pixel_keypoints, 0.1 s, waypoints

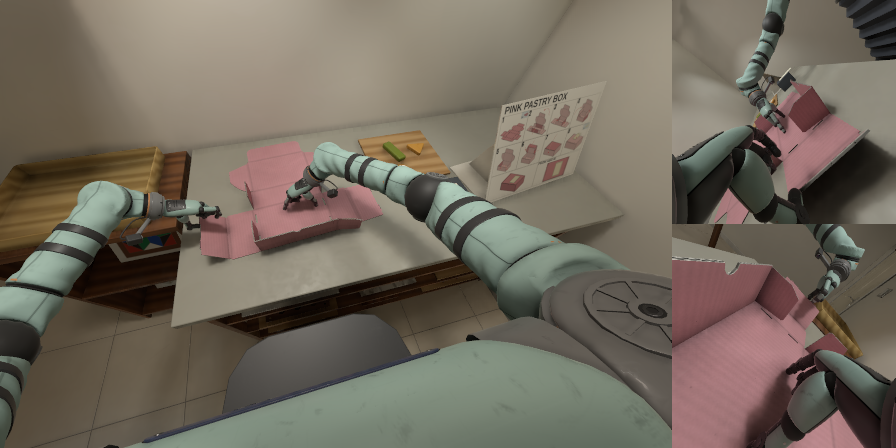R -118 -57 729, -3 53 85, -99 11 -11, 63, tips 13 -13 102, 13 88 104, 5 37 62. L -354 -4 627, 19 44 88, -90 44 -3, 30, tips 13 -10 91, 13 -68 91, 5 -37 62. Base. Head -14 53. Camera 1398, 2 -53 -84

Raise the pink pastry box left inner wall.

R461440521475475517454478519t504506501i501486503m500500500 L342464514370502511383493510t501499499i500500500m500500500 E502499
